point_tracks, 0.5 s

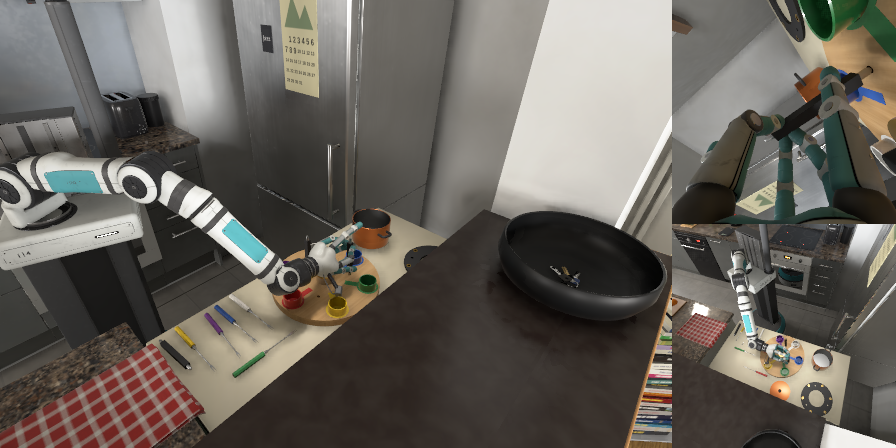R 38 70 1109, 69 -31 65, -72 -39 58, 10, tips 0 -12 146, 73 -24 153, 7 11 146, -5 12 146, -89 -29 145. Base. Camera 809, 0 -83 -55
0: (318.9, 260.9, 1.030)
1: (351.0, 248.2, 1.100)
2: (343.8, 244.0, 1.117)
3: (0.000, -0.012, 0.146)
4: (0.073, -0.024, 0.153)
5: (0.007, 0.011, 0.146)
6: (-0.005, 0.012, 0.146)
7: (-0.089, -0.029, 0.145)
base: (0.000, 0.000, 0.000)

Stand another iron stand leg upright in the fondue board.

0: (319.5, 265.5, 1.041)
1: (350.0, 252.3, 1.114)
2: (345.2, 249.4, 1.126)
3: (0.000, 0.011, 0.130)
4: (0.073, -0.024, 0.154)
5: (-0.004, -0.006, 0.133)
6: (0.005, -0.007, 0.132)
7: (-0.090, -0.029, 0.145)
